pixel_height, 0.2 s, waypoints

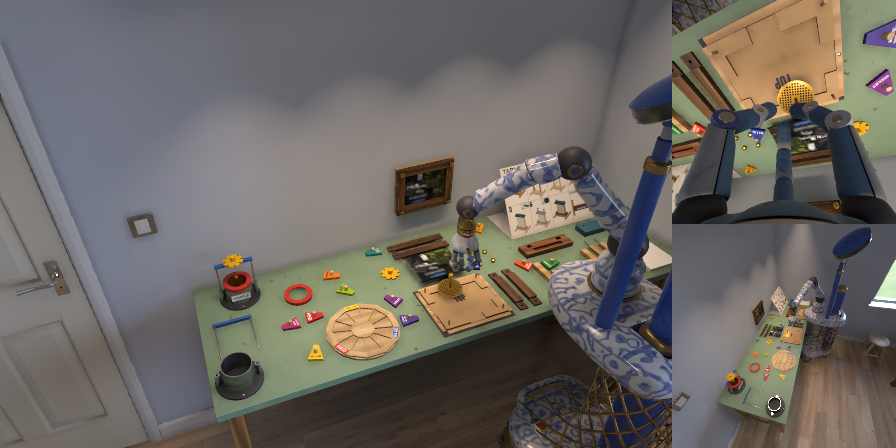R 377 1161 1388, 3 100 5, -87 0 50, 18, tips 0 -18 147, 14 8 146, -14 8 146. Base. Camera 1337, -3 57 82, 100 5 0

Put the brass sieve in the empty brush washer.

R451264152507500496509t500496500i504503501m497502500 B500500500
